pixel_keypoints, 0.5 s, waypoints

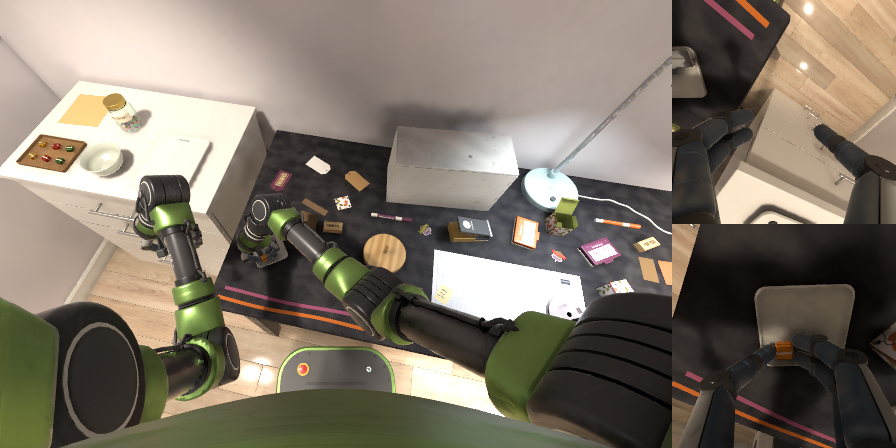R -220 97 914, 0 47 88, 88 -41 22, 17, tips 0 -18 146, 12 17 147, -12 17 147. L -419 58 811, 0 46 89, -95 28 -14, 65, tips 0 42 142, 12 -41 142, -12 -41 143. Base. Head 0 62. Camera 874, 0 -47 -88

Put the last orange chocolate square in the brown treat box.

R415512462421541468429537464t500506497i500496498m500495498 L321500500326539500361523501t500499500i500501501m500501500 B500500500
